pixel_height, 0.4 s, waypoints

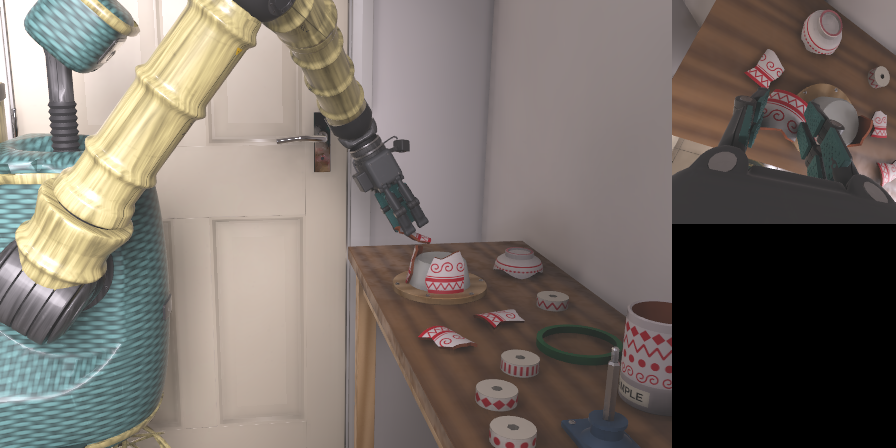R 139 357 1399, 50 86 2, 26 -13 -96, 49. Camera 459, 0 25 97, 100 0 0

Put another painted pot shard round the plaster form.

R439210125486476554491
